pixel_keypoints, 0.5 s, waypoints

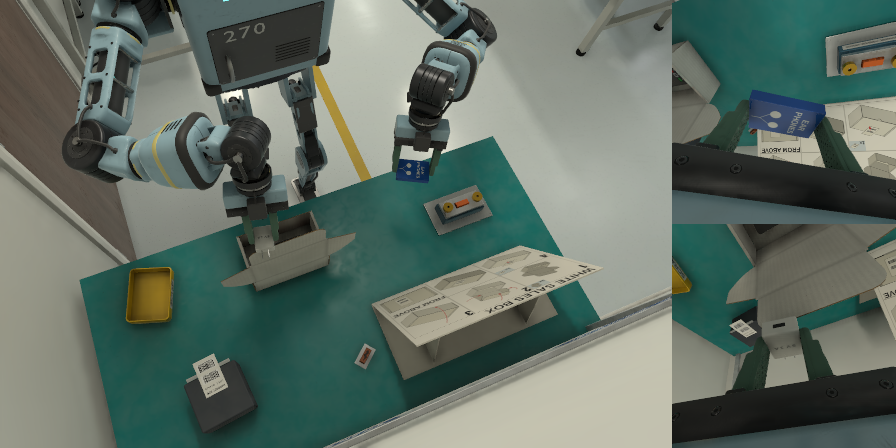R -140 21 989, 4 74 67, 99 -14 10, 35. L 175 -128 1162, -7 71 70, 100 10 0, 72. Base. Camera 1242, 3 -37 -93

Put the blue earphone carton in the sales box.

R407429589415497585424494583 L586348500594417499558412500 B501500500
